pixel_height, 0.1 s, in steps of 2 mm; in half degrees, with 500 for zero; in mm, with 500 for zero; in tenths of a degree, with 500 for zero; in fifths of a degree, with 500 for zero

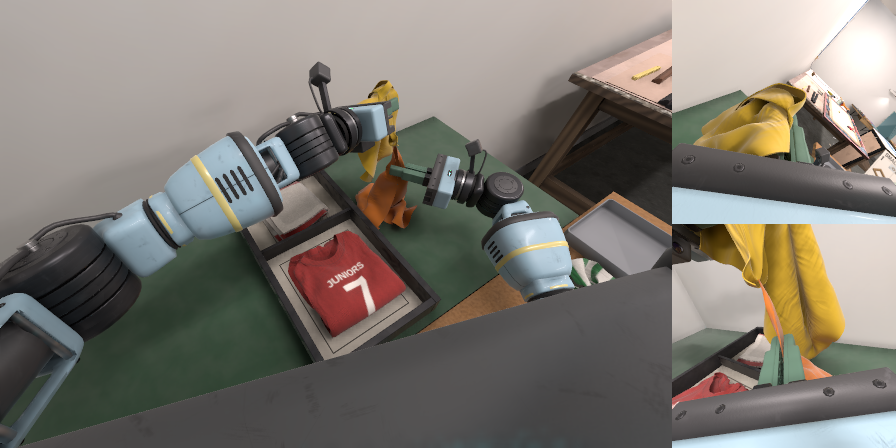R 128 447 497, -93 0 38, 38 0 93, 3. L 95 303 504, 65 14 75, 72 -42 -55, 3. Base. Head -15 52. Camera 1398, 0 79 61, 100 0 0

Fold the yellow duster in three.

R396173469498501497498 L388097554502500499499
